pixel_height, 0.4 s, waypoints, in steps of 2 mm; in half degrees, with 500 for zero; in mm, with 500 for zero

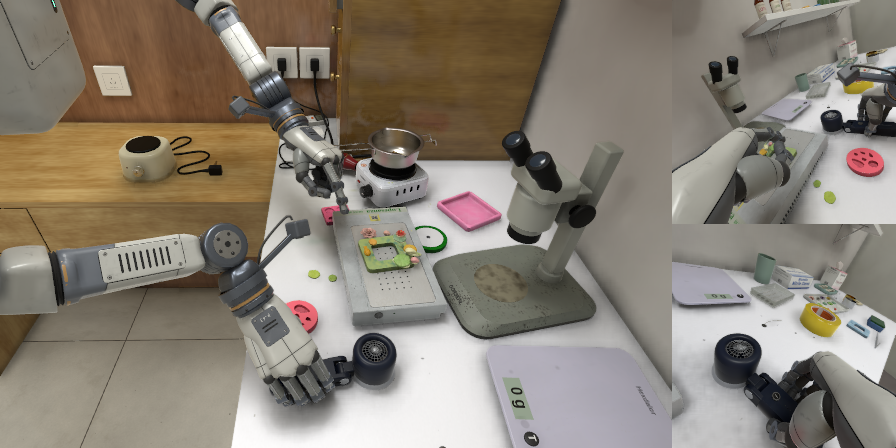R -22 542 332, 28 96 7, 51 -8 -86, 31, tips 15 24 124, 21 73 125, 4 67 125, -12 64 122, -28 67 109. L -24 443 598, 5 91 -42, -83 27 49, 0, tips 33 -80 94, 29 -111 121, 5 -40 65, -10 -38 59, -22 -37 58. Camera 1310, 1 63 78, 100 -2 0

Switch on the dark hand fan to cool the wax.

R311365392500500500485t503527491i499484496m500489496r500500500l500500500 L318204433t499501500i500501500m500500499r500500499l500500497
